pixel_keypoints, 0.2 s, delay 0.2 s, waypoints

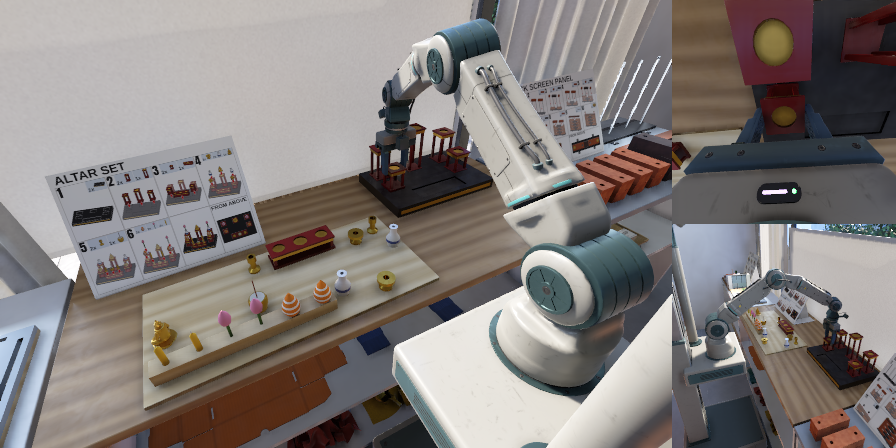R 181 -174 1028, 6 80 60, 91 -29 30, 55. Base. Camera 587, -6 -80 -60

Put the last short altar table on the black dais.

R559361502547421503566414500 B500500500
